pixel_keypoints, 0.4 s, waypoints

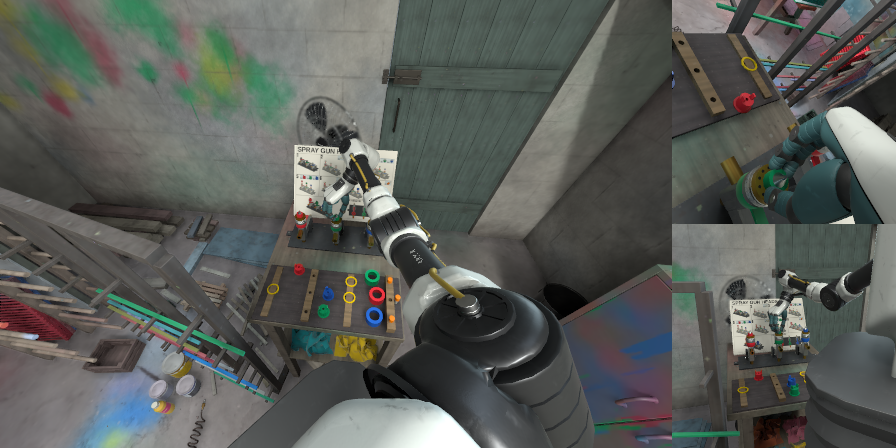R 2 -31 820, 0 70 71, -92 29 -28, 14, tips 15 33 124, 23 61 125, 7 62 126, -10 41 57, -22 41 52. Base. Head -40 45. Camera 1538, 0 -70 -71

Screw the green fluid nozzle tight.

R500446498503486493497485505t504535483i497482493m498480490r499501499l500500500 B500500500
